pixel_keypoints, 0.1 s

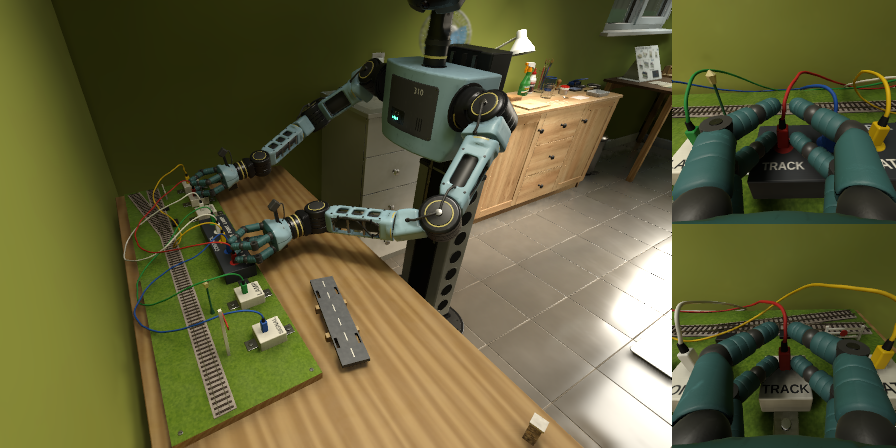R -441 -118 1125, -85 39 -35, -51 -47 72, 7, tips 19 -12 130, 19 11 130, -19 14 131, -19 -14 130. L -235 60 846, -86 36 -37, -50 -45 74, 7, tips 19 12 130, 19 -11 130, -19 -14 131, -19 14 130. Base. Camera 605, 3 -84 -55

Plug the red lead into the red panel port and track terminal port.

R398422502363445498360437506t500494501i500508501m500504501r500495501 L448508501400529507405542496t500506501i500494501m500496500r500505501
